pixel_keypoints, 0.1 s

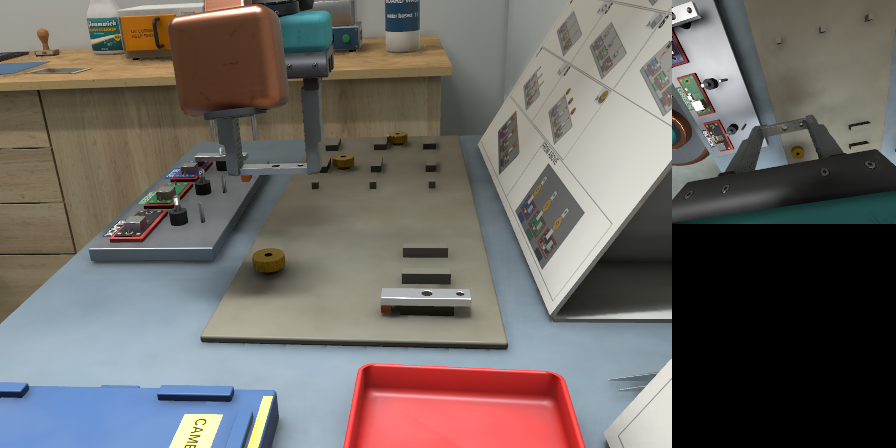R -55 -57 555, 6 92 38, 99 -1 -12, 60. Camera 230, -5 -92 -38

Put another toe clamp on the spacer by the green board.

R372188592350384584425382588
